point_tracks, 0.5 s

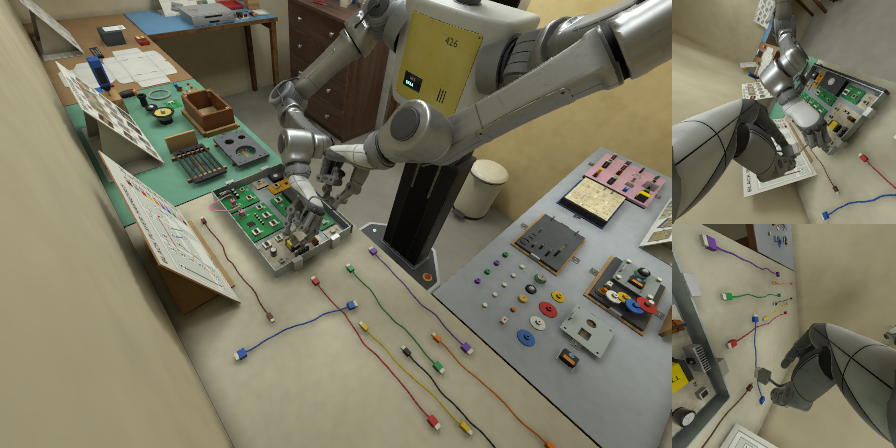R -103 30 782, -45 88 12, 81 47 -35, 21, tips 14 25 134, 17 77 135, 7 47 80, -11 43 71. L -11 -52 630, -42 77 49, 57 64 -52, 5, tips 16 -35 134, 17 -64 135, 7 -49 67, -11 -47 60. Base. Camera 760, 7 -67 -74
0: (315.5, 192.8, 0.767)
1: (288.5, 231.1, 0.789)
2: (300.8, 238.8, 0.775)
3: (0.014, 0.025, 0.134)
4: (0.017, 0.077, 0.135)
5: (0.007, 0.047, 0.080)
6: (-0.011, 0.043, 0.071)
10: (356.0, 145.4, 0.571)
11: (333.3, 201.2, 0.623)
12: (326.4, 193.8, 0.636)
13: (0.016, -0.035, 0.134)
14: (0.017, -0.064, 0.135)
15: (0.007, -0.049, 0.067)
16: (-0.011, -0.047, 0.060)
base: (0.000, 0.000, 0.000)

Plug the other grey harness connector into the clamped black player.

0: (315.3, 192.5, 0.767)
1: (288.1, 230.8, 0.789)
2: (300.5, 238.6, 0.775)
10: (356.7, 145.3, 0.571)
11: (333.1, 200.3, 0.625)
12: (327.6, 194.5, 0.635)
13: (0.021, -0.075, 0.114)
14: (0.025, -0.025, 0.113)
